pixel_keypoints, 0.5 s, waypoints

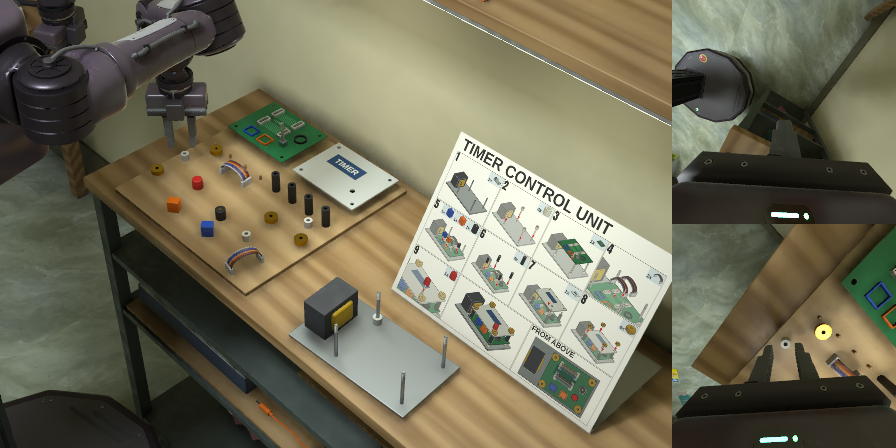R -299 -163 2069, 0 75 66, 100 0 1, 31. L -526 -300 2101, 1 75 66, 35 -62 70, 0. Base. Camera 1307, 0 -75 -66

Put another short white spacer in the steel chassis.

R340300501334376501360376501 L225192500238267501231277499 B500500500
